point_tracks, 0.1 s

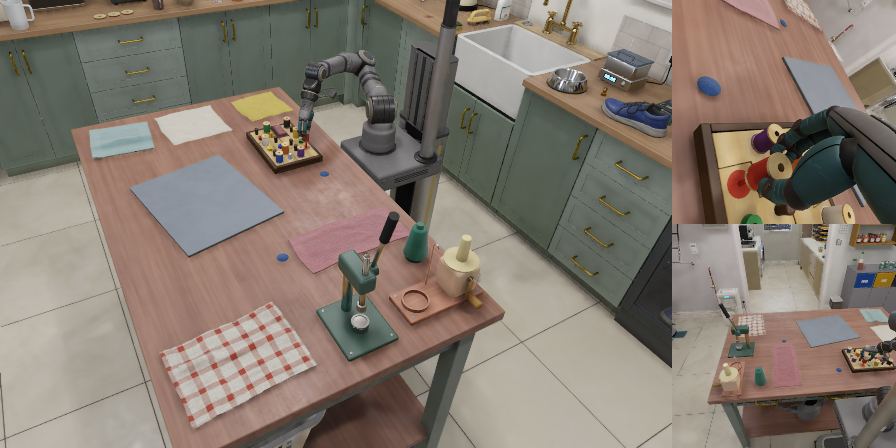R -111 -337 1907, -4 76 65, -40 59 -70, 21, tips 13 23 104, 20 57 105, 5 57 105. Base. Camera 1084, 4 -76 -65
0: (305.0, 101.8, 1.829)
1: (307.4, 128.9, 1.921)
2: (302.5, 134.0, 1.893)
3: (0.013, 0.023, 0.104)
4: (0.020, 0.057, 0.105)
5: (0.005, 0.057, 0.105)
base: (0.000, 0.000, 0.000)

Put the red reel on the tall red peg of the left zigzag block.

0: (305.6, 102.8, 1.831)
1: (306.8, 130.7, 1.919)
2: (303.7, 133.9, 1.900)
3: (0.013, 0.031, 0.103)
4: (0.020, 0.054, 0.104)
5: (0.005, 0.053, 0.104)
